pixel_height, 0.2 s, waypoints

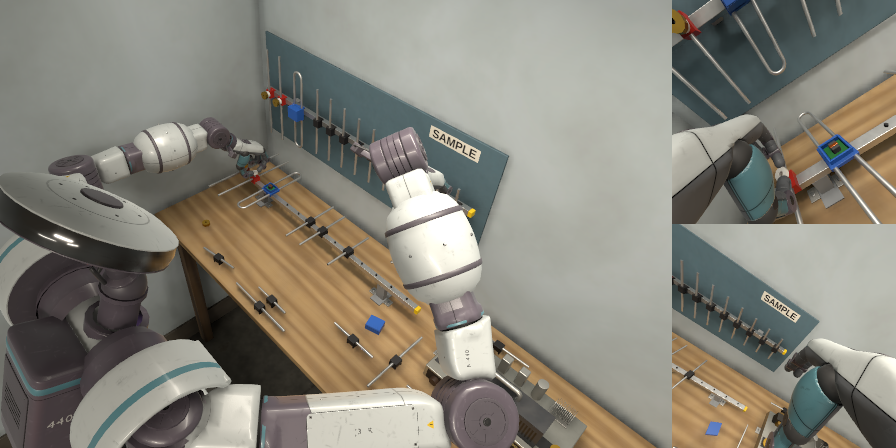R 199 705 784, 0 100 0, 73 0 68, 119, tips 21 -14 152, 30 130 154, 6 130 155. L -255 1104 1440, 6 100 3, -73 7 -68, 6, tips 25 -38 133, 27 -74 134, 9 -56 78. Base. Camera 1211, 3 68 73, 100 -4 0

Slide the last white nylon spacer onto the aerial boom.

R413215506t500500500 L255173105501500500494t502490496i502509496m500500500 B500500500
